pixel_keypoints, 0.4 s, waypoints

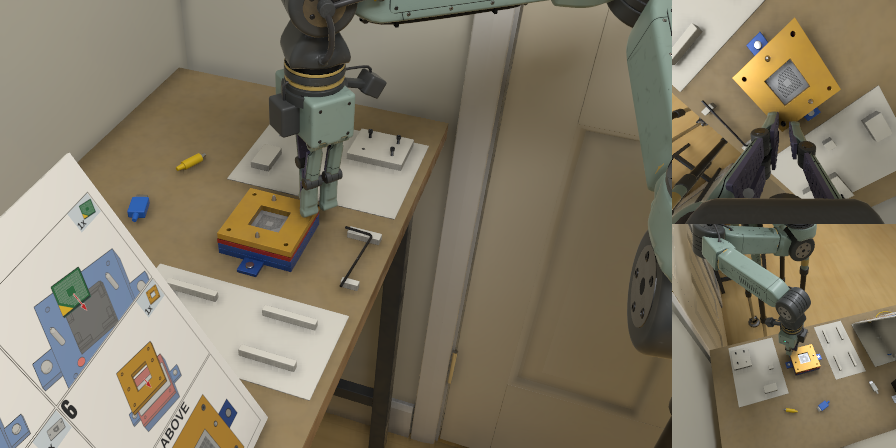R -27 -36 890, -3 76 65, -51 -57 65, 13. Base. Camera 594, 3 -76 -64

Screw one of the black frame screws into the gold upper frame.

R473316501486452511460446491 B500500500
